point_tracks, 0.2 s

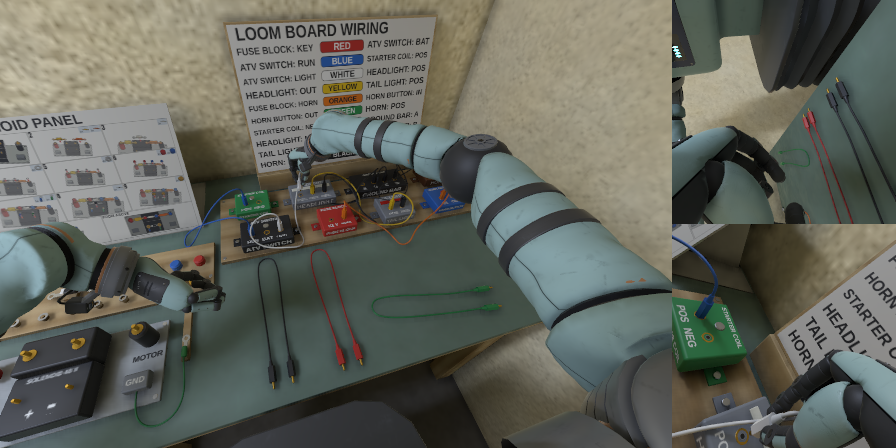R -96 -116 711, -7 68 73, -71 -55 44, 1, tips 11 29 104, 16 47 106, 5 37 54. L -198 101 440, 38 4 93, -83 -43 36, 12, tips 14 -22 91, 14 -57 91, 5 -36 63. Base. Head -16 43. Camera 545, 3 -67 -74
0: (297.5, 137.8, 0.623)
1: (301.4, 181.0, 0.707)
2: (296.3, 177.2, 0.716)
3: (0.011, 0.029, 0.104)
4: (0.016, 0.047, 0.106)
5: (0.005, 0.037, 0.054)
10: (136.0, 301.2, 0.329)
11: (207.2, 279.6, 0.446)
12: (220.6, 289.7, 0.434)
13: (0.014, -0.022, 0.091)
14: (0.014, -0.057, 0.091)
15: (0.005, -0.036, 0.063)
base: (0.000, 0.000, 0.000)
head: (-0.279, 0.751)

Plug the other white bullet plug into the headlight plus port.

0: (297.4, 137.7, 0.623)
1: (301.4, 180.8, 0.707)
2: (296.3, 177.1, 0.716)
3: (0.014, 0.041, 0.101)
4: (0.016, 0.034, 0.101)
5: (0.005, 0.037, 0.053)
10: (136.0, 301.1, 0.329)
11: (207.2, 279.5, 0.446)
12: (220.6, 289.7, 0.434)
13: (0.014, -0.021, 0.091)
15: (0.005, -0.037, 0.063)
head: (-0.282, 0.751)
